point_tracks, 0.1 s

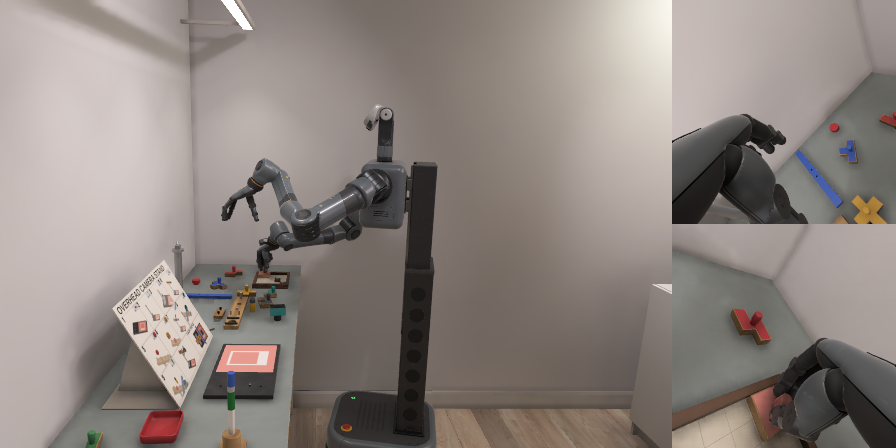R -327 202 2260, -3 98 20, -61 -18 77, 10, tips 17 34 123, 25 60 124, 6 60 124, -14 43 57. L -369 -25 1943, -3 98 20, 99 6 -15, 96, tips 17 13 122, 29 -106 123, 6 -107 125, -18 -107 121. Base. Camera 716, 3 -98 -20
0: (263.3, 241.8, 2.236)
1: (264.9, 268.2, 2.249)
2: (261.6, 266.6, 2.272)
3: (0.017, 0.034, 0.123)
4: (0.025, 0.060, 0.124)
5: (0.006, 0.060, 0.124)
6: (-0.014, 0.043, 0.057)
10: (240.5, 186.1, 1.919)
11: (255.0, 217.4, 1.935)
12: (226.6, 215.6, 1.952)
13: (0.017, 0.013, 0.122)
14: (0.029, -0.106, 0.123)
15: (0.006, -0.107, 0.125)
16: (-0.018, -0.107, 0.121)
base: (0.000, 0.000, 0.000)

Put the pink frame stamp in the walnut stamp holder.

0: (263.2, 241.7, 2.236)
1: (265.1, 268.3, 2.246)
2: (261.2, 266.3, 2.273)
3: (0.017, 0.030, 0.123)
4: (0.025, 0.064, 0.124)
5: (0.006, 0.064, 0.124)
6: (-0.013, 0.042, 0.058)
10: (240.5, 186.0, 1.919)
11: (255.0, 217.3, 1.935)
12: (226.6, 215.6, 1.952)
